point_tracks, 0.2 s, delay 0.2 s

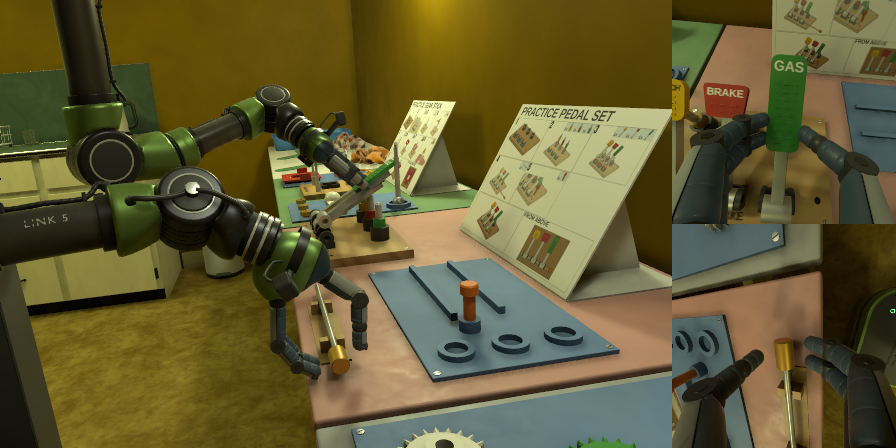R -2 150 610, 44 88 18, -89 45 -2, 44, tips 0 -31 146, 12 30 147, -12 30 147. L 50 -85 1050, 76 59 28, 16 26 -95, 29, tips 0 23 144, 12 -24 146, -12 -24 146. Base. Camera 325, -8 -96 -25
0: (287.2, 261.2, 0.589)
1: (357.3, 337.1, 0.611)
2: (308.8, 361.6, 0.610)
3: (0.000, -0.031, 0.146)
4: (0.012, 0.030, 0.147)
5: (-0.012, 0.030, 0.147)
10: (314.2, 144.0, 1.016)
11: (361.9, 183.6, 1.027)
12: (357.0, 179.1, 1.073)
13: (0.000, 0.023, 0.144)
14: (0.012, -0.024, 0.146)
15: (-0.012, -0.024, 0.146)
base: (0.000, 0.000, 0.000)

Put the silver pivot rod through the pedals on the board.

0: (290.2, 266.6, 0.591)
1: (348.4, 347.9, 0.612)
2: (323.3, 360.6, 0.612)
3: (0.000, -0.017, 0.145)
4: (0.012, 0.017, 0.146)
5: (-0.012, 0.017, 0.146)
10: (315.9, 156.1, 1.021)
11: (362.0, 195.1, 1.039)
12: (358.7, 191.6, 1.072)
13: (0.000, -0.001, 0.134)
14: (0.012, -0.002, 0.138)
15: (-0.012, -0.002, 0.138)
